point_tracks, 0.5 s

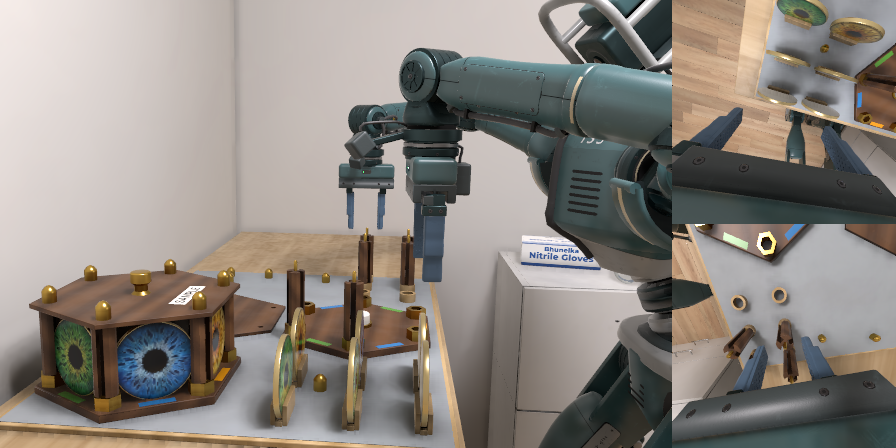R 61 -3 1349, -1 99 16, -100 -2 4, 48. L 106 41 771, -1 99 17, 4 -17 99, 110. Base. Camera 373, 1 -99 -17
0: (365.6, 163.4, 1.330)
1: (381.1, 222.1, 1.348)
2: (347.9, 221.5, 1.351)
10: (429.3, 155.4, 0.751)
11: (420.4, 246.6, 0.835)
12: (431.6, 270.8, 0.707)
base: (0.000, 0.000, 0.000)

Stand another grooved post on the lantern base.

0: (366.5, 165.1, 1.337)
1: (381.9, 223.4, 1.356)
2: (348.9, 222.8, 1.359)
10: (429.0, 155.4, 0.751)
11: (420.1, 246.7, 0.835)
12: (431.3, 270.9, 0.707)
